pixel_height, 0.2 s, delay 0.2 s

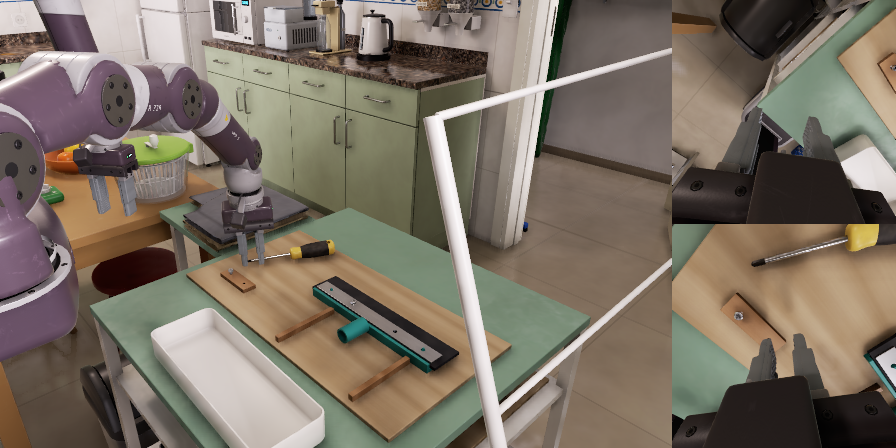R -174 543 957, 1 100 5, 98 -2 18, 22. L -430 431 961, 0 100 0, 98 0 -21, 46. Base. Camera 616, 0 44 90, 100 1 0

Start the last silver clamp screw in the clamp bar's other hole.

R233251073500411496500 L116206185 B500500500
